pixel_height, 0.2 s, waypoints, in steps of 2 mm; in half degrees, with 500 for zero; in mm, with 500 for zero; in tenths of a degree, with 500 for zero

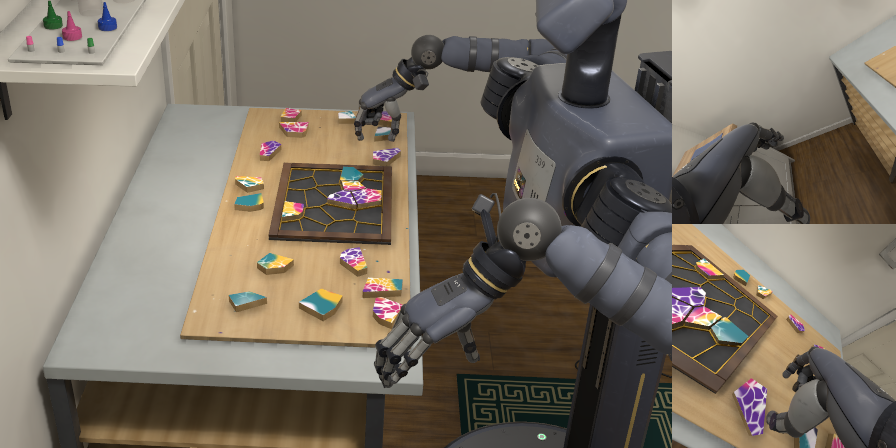R 100 969 1868, 0 100 -1, -100 0 3, 35, tips 14 13 124, 14 81 126, 6 44 74, -10 40 66, -21 39 59. L 125 787 903, 0 100 0, 98 0 20, 96, tips 15 12 123, 21 -106 124, 4 -106 125, -13 -107 122, -28 -104 102. Base. Camera 1867, 1 54 84, 100 -1 0

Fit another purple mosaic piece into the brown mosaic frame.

R382126446501513500501t500500500i500500500m500501499r500500500l500500500 L427359540500500500500 B500500500
